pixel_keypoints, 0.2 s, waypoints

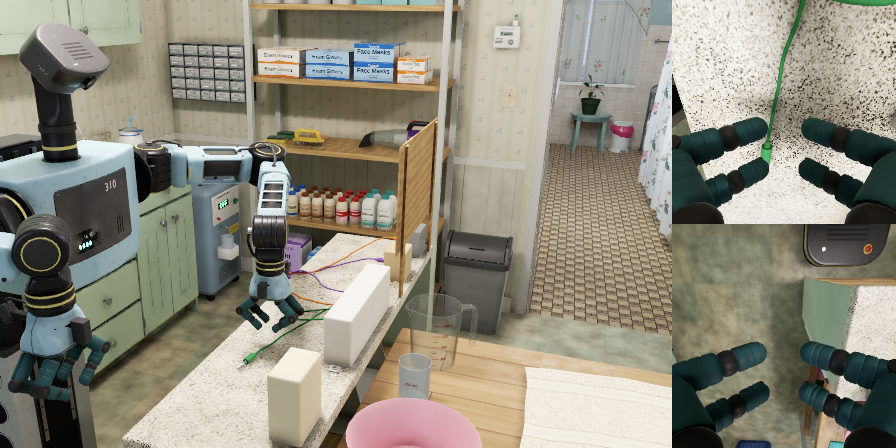R -373 235 871, -1 94 33, 33 -31 89, 22, tips 19 -20 109, 19 19 109, -19 19 109, -19 -19 109. L -139 226 1341, -2 96 29, 95 11 -30, 22, tips 19 20 109, 19 -19 109, -19 -19 109, -19 19 109. Base. Camera 1563, 1 -94 -33

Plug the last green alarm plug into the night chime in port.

R219636500219767497242739502t500500500i500500500m500500500r500500500 L425603498434685494415677500t500500500m500500500r500500500 B500500500
